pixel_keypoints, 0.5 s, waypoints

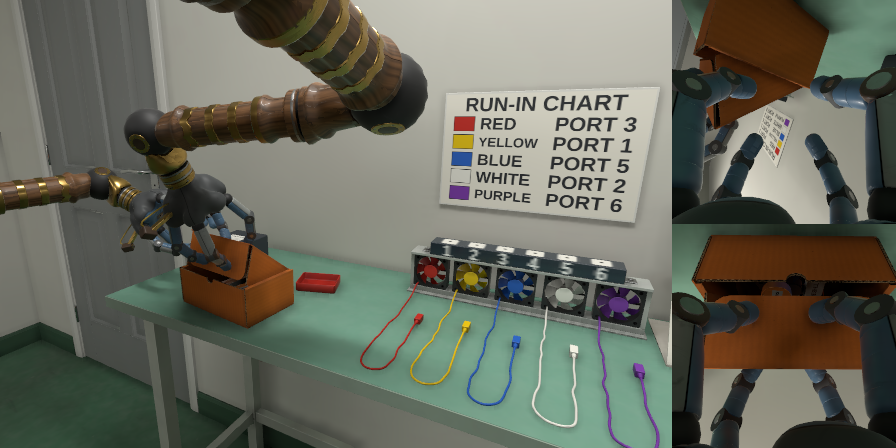R -238 53 871, 29 74 60, -22 -56 80, 77, tips 0 -48 179, 48 0 179, 0 48 179, -48 0 179. L -339 29 1005, 88 46 -6, -30 67 68, 81, tips 0 50 179, 51 -1 179, 0 -50 179, -51 0 179. Base. Camera 416, 0 -97 -25

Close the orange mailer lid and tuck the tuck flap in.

R355490492381577488382539486t500500500i499501500m501499499r499500500 L323468511360518521364504541t500479497i475501495m500526494r526500494 B500500500
